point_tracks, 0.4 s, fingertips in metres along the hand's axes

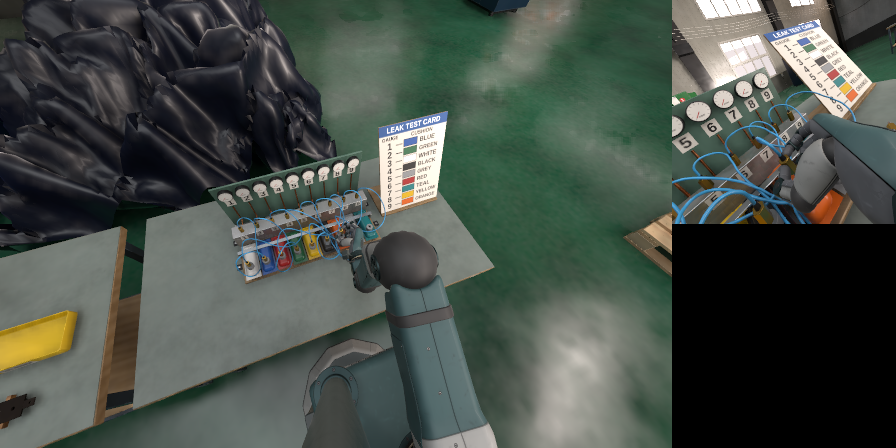R 11 20 851, -72 -33 61, 63 -68 38, 2, tips 12 34 106, 19 58 106, 7 45 63. Base. Head 70 60. Camera 1643, 0 -50 -87
0: (362.9, 240.1, 0.777)
1: (336.0, 230.3, 0.847)
2: (339.6, 226.3, 0.855)
3 thumb: (0.012, 0.034, 0.106)
4 index: (0.019, 0.058, 0.106)
5 middle: (0.007, 0.045, 0.063)
base: (0.000, 0.000, 0.000)
head: (1.226, 1.046)

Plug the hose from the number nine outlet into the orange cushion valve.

0: (363.2, 240.3, 0.779)
1: (336.6, 230.3, 0.849)
2: (339.9, 226.7, 0.857)
3 thumb: (0.016, 0.044, 0.102)
4 index: (0.021, 0.046, 0.097)
5 middle: (0.007, 0.045, 0.061)
